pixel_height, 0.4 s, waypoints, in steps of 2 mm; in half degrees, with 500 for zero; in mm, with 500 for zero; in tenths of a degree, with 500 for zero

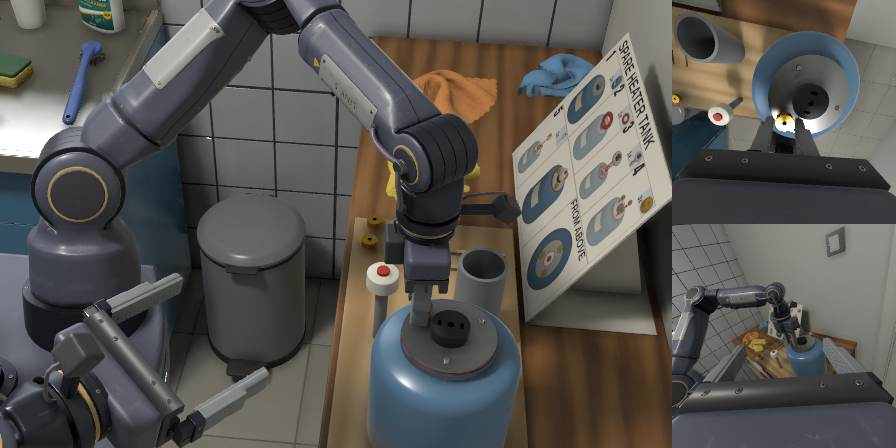R -97 600 538, 70 14 70, 67 21 -71, 110. L 113 794 763, 0 100 0, -1 0 -100, 30. Base. Camera 1773, 1 66 75, 100 -2 0

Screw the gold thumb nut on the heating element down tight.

R209332587500500500500 L418301490500549500490 B500500500
